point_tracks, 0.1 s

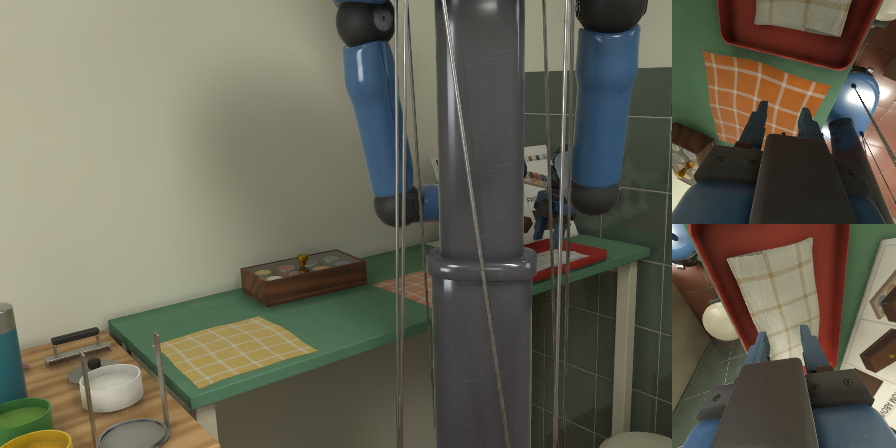R 542 40 1756, -10 89 44, -55 -42 72, 45. L 372 75 1647, -10 89 44, 55 42 -72, 45. Base. Camera 537, -6 -97 -22
0: (557.3, 196.3, 1.703)
1: (555.7, 244.3, 1.733)
2: (536.0, 233.2, 1.780)
10: (499.5, 209.1, 1.594)
11: (499.2, 260.1, 1.623)
12: (479.8, 248.0, 1.670)
base: (0.000, 0.000, 0.000)

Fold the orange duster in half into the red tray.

0: (541.2, 197.0, 1.700)
1: (541.8, 245.4, 1.725)
2: (522.2, 235.3, 1.773)
10: (481.7, 209.8, 1.591)
11: (483.7, 261.3, 1.616)
12: (464.5, 250.2, 1.664)
